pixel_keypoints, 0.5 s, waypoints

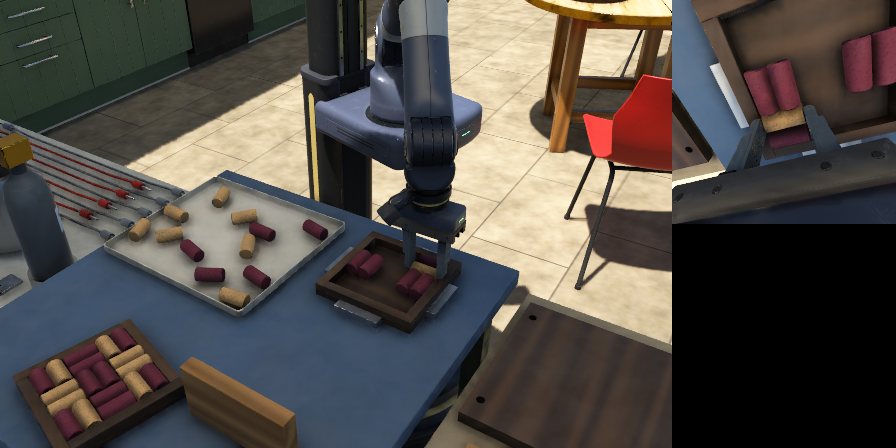R 148 66 1065, 5 83 55, -82 -28 49, 47. Base. Camera 692, -3 -83 -56

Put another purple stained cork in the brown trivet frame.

R590463496609566494567544499 B500500500
